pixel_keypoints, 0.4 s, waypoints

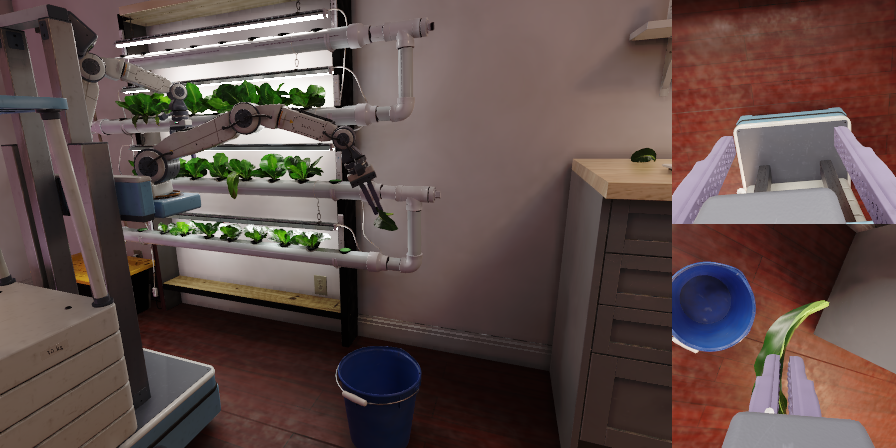R 130 -45 1239, 44 87 24, 90 -40 -18, 6. L -613 -279 1611, 3 97 24, 92 7 -39, 80. Camera 1065, -3 -97 -24

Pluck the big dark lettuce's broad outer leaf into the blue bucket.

R525474520539525519543522520 L348389515
